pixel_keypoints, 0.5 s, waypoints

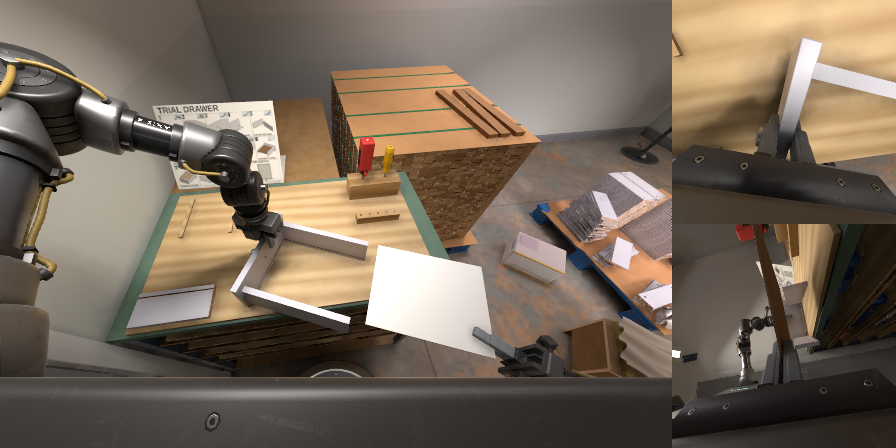R 304 237 479, -81 -47 36, 0 61 79, 3. L -196 53 641, 0 61 79, 96 22 -17, 16. Base. Head 0 52. Camera 1514, 0 -61 -79

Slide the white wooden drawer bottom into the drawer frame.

R680725629627672624624673611 L419486500435527502428525498 B500500500
